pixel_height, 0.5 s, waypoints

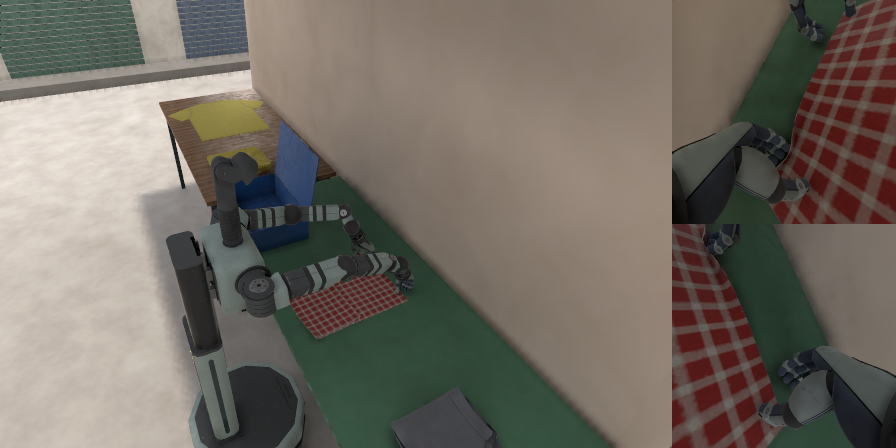R 295 1308 1311, -11 98 -14, 62 17 77, 40, tips 12 13 104, 18 65 105, 3 65 105, -11 65 103. L 152 1307 1494, -17 98 -2, -97 -17 -17, 40, tips 13 -13 105, 17 -65 106, 3 -66 105, -11 -66 102. Base. Camera 1330, 1 59 80, 100 -2 0

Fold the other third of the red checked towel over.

R400289021500500500501t500500500i500500500m500500500r500500500 L361257019502486495493t500497500i500503500m500502500r500504500
